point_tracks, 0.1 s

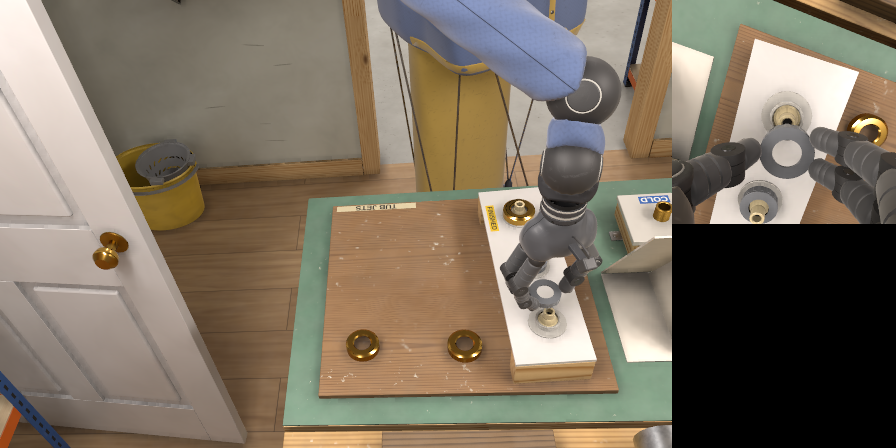R 339 102 1046, 12 68 72, -97 25 -7, 42, tips 0 -32 176, 15 32 178, -15 34 178. Base. Camera 1880, -13 -69 -71
0: (556.4, 237.2, 0.959)
1: (565.4, 282.0, 1.048)
2: (528.9, 291.9, 1.044)
3: (0.000, -0.032, 0.176)
4: (0.015, 0.032, 0.178)
5: (-0.015, 0.034, 0.178)
base: (0.000, 0.000, 0.000)

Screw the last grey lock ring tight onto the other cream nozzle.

0: (562.9, 241.7, 0.951)
1: (566.8, 287.3, 1.040)
2: (540.5, 297.4, 1.033)
3: (0.000, -0.027, 0.175)
4: (0.015, 0.028, 0.177)
5: (-0.015, 0.029, 0.177)
